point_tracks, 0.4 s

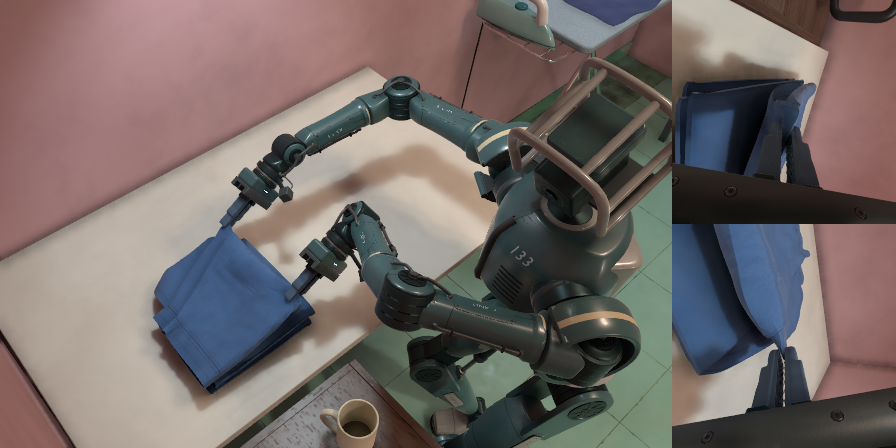R -240 -4 1493, -65 76 1, -35 -29 -89, 4. L -89 146 1378, -67 74 1, -36 -31 -88, 7. Base. Camera 2107, 3 -64 -77
0: (261.9, 179.8, 1.492)
1: (229.4, 222.6, 1.503)
2: (224.0, 219.4, 1.482)
10: (331.0, 250.9, 1.376)
11: (288.8, 293.0, 1.366)
12: (294.4, 295.8, 1.390)
base: (0.000, 0.000, 0.000)

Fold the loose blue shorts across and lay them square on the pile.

0: (266.7, 183.0, 1.513)
1: (236.2, 225.9, 1.529)
2: (230.2, 222.9, 1.506)
10: (335.1, 253.1, 1.397)
11: (294.5, 295.3, 1.390)
12: (299.9, 297.6, 1.413)
